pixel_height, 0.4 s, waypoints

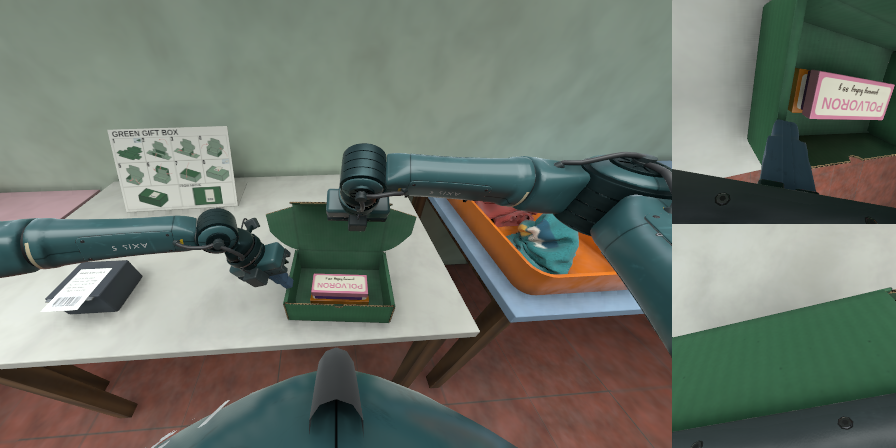R 41 333 384, 1 87 49, 100 0 -3, 0. L -115 448 305, 42 90 12, 91 -41 -9, 0. Base. Head 0 41. Camera 542, 0 66 75, 100 0 0

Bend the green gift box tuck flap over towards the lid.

R352237164521499500500 L286283089499500501500 B500500500
